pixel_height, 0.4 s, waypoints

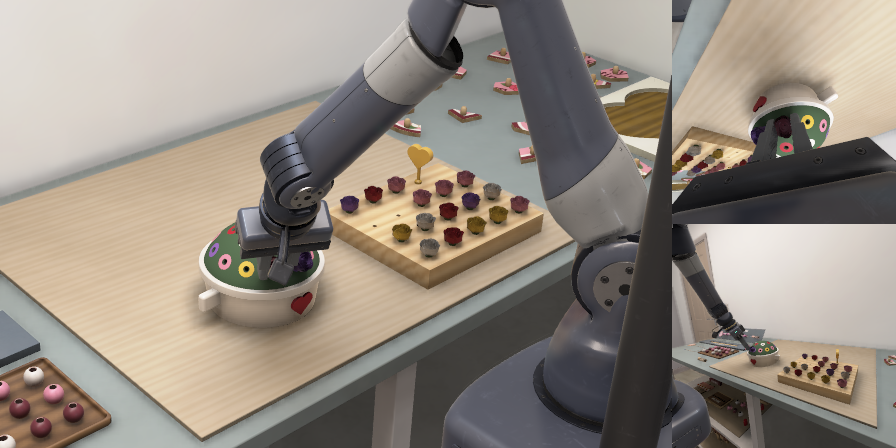R -52 771 1231, -13 87 47, -96 0 -26, 21. Base. Camera 881, 2 50 87, 100 -3 0

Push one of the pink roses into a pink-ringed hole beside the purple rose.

R273267106500500500495 B500500500
